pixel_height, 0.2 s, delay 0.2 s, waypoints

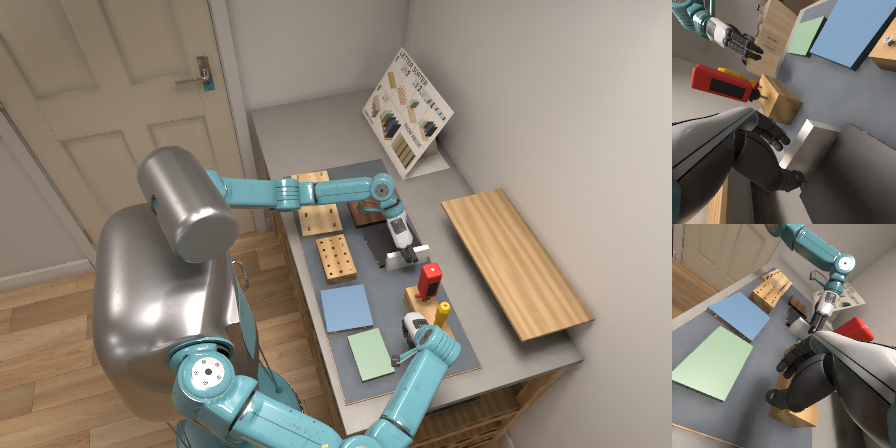R 187 1097 512, 0 100 0, -9 0 100, 30, tips 15 25 125, 21 69 125, 4 69 126. L 215 1137 823, 36 93 10, -26 -1 97, 44, tips 15 -17 125, 21 -76 125, 4 -76 125. Base. Camera 1219, 0 78 63, 100 0 0

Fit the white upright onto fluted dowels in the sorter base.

R409341122500501500499t500500500i500500500m500500500 L406252069500499500501t501500500i500500500m500500500 B500500500
